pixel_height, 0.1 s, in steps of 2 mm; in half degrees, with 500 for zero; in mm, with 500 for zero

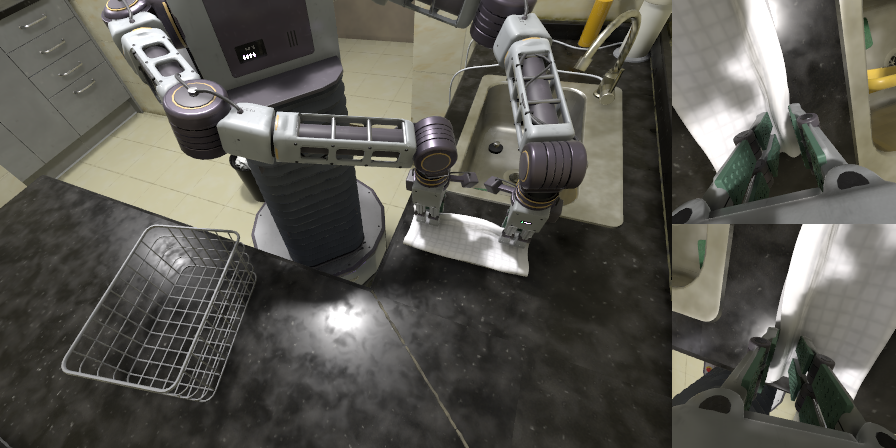R 128 632 501, 7 99 15, -42 17 -89, 24. L 291 632 425, 7 99 15, 41 -17 90, 24. Camera 1408, -11 78 61, 99 14 0

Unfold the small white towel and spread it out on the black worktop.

R429212388507500497500 L514232388506500497500
